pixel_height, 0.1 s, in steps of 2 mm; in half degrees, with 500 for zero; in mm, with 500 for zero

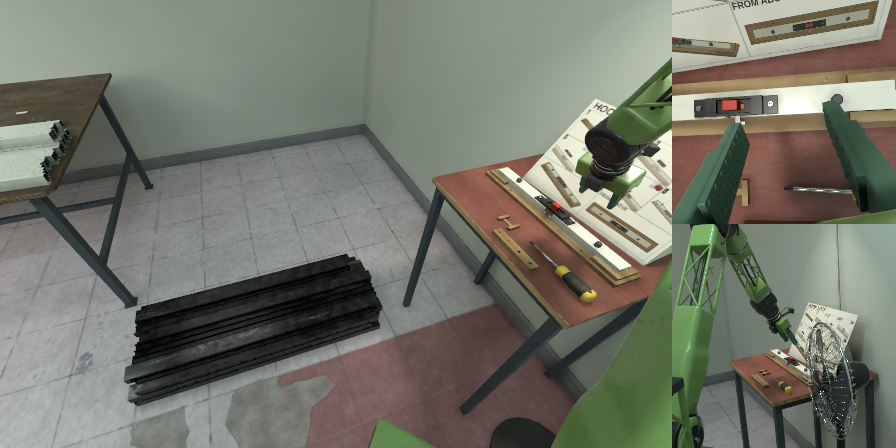R 657 501 595, 45 86 24, 47 0 -88, 60. Camera 1519, 0 71 71, 100 0 0

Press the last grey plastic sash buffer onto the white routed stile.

done
